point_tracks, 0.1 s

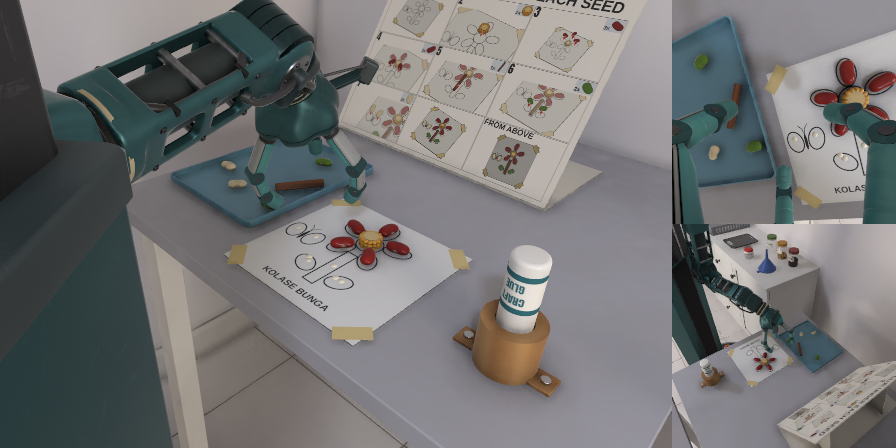R -29 -56 669, 13 63 77, -2 77 -63, 94, tips 0 -60 152, 46 27 152, -45 26 152. Base. Camera 366, 3 -85 -52
0: (294.4, 100.8, 0.577)
1: (314.2, 147.0, 0.705)
2: (309.8, 213.1, 0.633)
3: (0.000, -0.060, 0.152)
4: (0.046, 0.027, 0.152)
5: (-0.045, 0.026, 0.152)
base: (0.000, 0.000, 0.000)

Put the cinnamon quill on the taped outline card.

0: (290.7, 101.0, 0.584)
1: (308.4, 150.4, 0.707)
2: (307.6, 205.0, 0.648)
3: (0.000, -0.052, 0.152)
4: (0.036, 0.021, 0.148)
5: (-0.035, 0.020, 0.147)
